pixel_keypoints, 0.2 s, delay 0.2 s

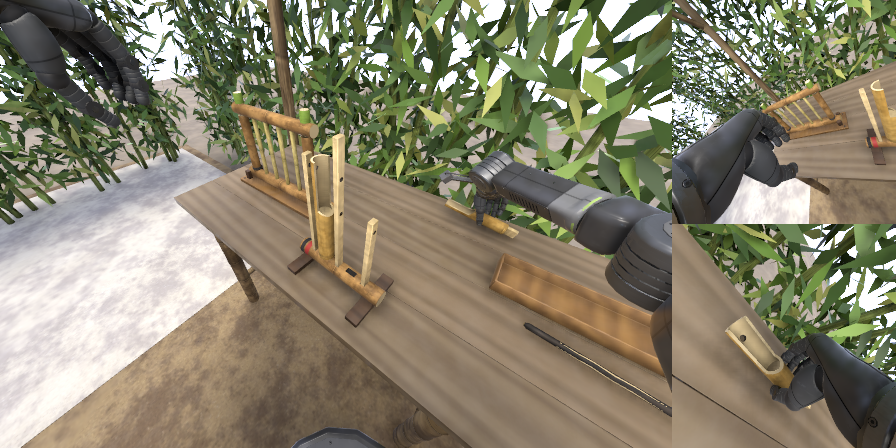R 445 -21 686, 22 81 54, 57 -56 60, 28, tips 16 24 124, 22 66 126, 4 67 125, -13 65 122, -27 63 109. L -273 -153 287, 7 54 84, -23 83 -52, 35, tips 15 -22 125, 21 -71 125, 4 -72 125, -13 -72 121, -28 -74 110. Base. Camera 490, -1 -74 -68

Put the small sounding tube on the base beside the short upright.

R659405433651469445653460434t501521494i499488497m501494498r501497500l500500500 L163123499269340495303303503t500500500r500500501l500500500 B500500500
